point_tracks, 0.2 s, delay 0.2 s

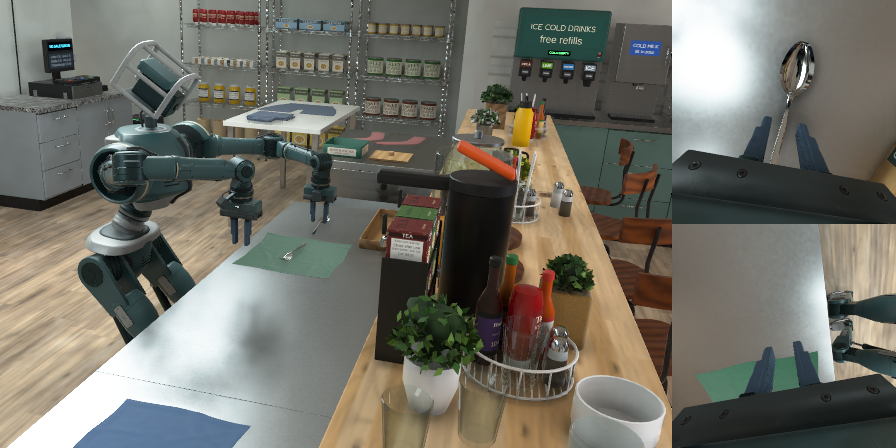R -270 46 1814, -5 94 33, -96 -13 24, 26. L -60 -19 2271, -5 94 34, 96 13 -23, 33. Base. Camera 749, 4 -95 -32
0: (240.2, 198.9, 1.775)
1: (247.7, 240.2, 1.809)
2: (232.8, 238.0, 1.819)
10: (319.5, 185.6, 2.231)
11: (325.3, 218.8, 2.265)
12: (310.9, 216.8, 2.278)
base: (0.000, 0.000, 0.000)

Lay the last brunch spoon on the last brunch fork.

0: (240.2, 198.9, 1.775)
1: (247.7, 240.2, 1.809)
2: (232.8, 238.0, 1.820)
10: (319.2, 191.3, 2.238)
11: (325.1, 224.3, 2.272)
12: (310.7, 222.4, 2.284)
